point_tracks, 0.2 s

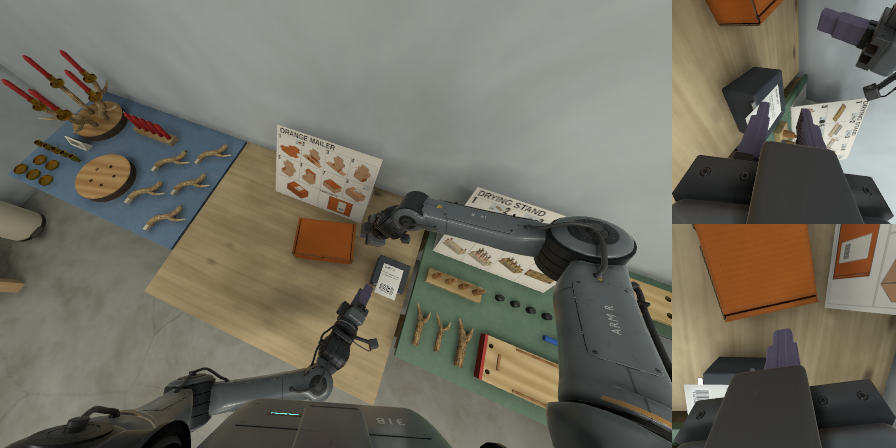R 104 39 804, -25 20 95, 15 -96 24, 0. L 95 221 736, 48 -57 66, 38 -55 -75, 34. Base. Camera 920, 0 -36 -93
0: (378.5, 228.1, 0.690)
1: (363.7, 236.7, 0.801)
2: (364.4, 231.3, 0.806)
10: (347.8, 322.0, 0.656)
11: (368.0, 287.6, 0.716)
12: (360.2, 293.0, 0.756)
base: (0.000, 0.000, 0.000)

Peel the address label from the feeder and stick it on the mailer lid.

0: (378.4, 228.1, 0.690)
1: (363.6, 236.6, 0.801)
2: (364.3, 231.2, 0.806)
10: (359.6, 340.9, 0.647)
11: (376.1, 301.4, 0.698)
12: (370.0, 306.3, 0.741)
